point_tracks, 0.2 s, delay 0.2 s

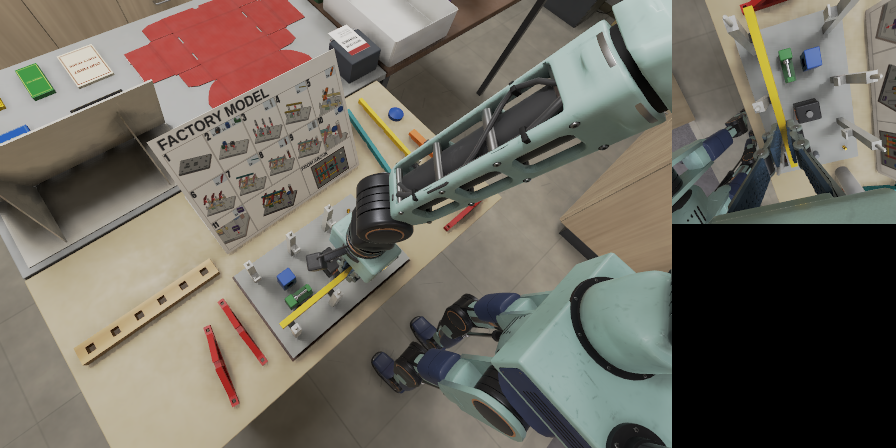R 26 92 632, -11 39 91, -64 -73 24, 11. Base. Camera 741, 10 -39 -92
0: (358.9, 250.5, 0.523)
1: (353.3, 275.1, 0.629)
2: (343.3, 263.3, 0.636)
base: (0.000, 0.000, 0.000)

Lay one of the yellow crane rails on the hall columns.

0: (361.9, 254.9, 0.524)
1: (354.0, 276.7, 0.632)
2: (347.4, 268.9, 0.637)
